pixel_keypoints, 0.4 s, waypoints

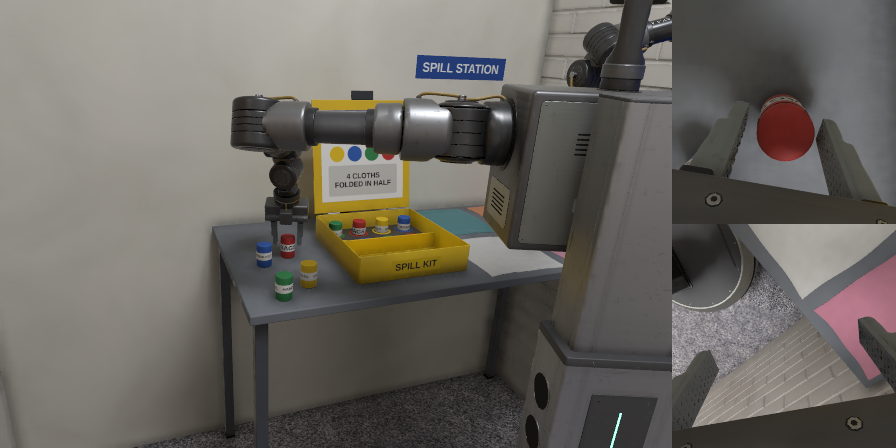R 597 -160 1260, -4 94 33, 11 -32 94, 110. L -132 42 1349, -5 83 56, 100 4 3, 54. Base. Camera 1340, 4 -94 -33

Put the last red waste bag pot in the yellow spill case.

R742333500742413500724397500 L450464500463521500439520500 B500500500
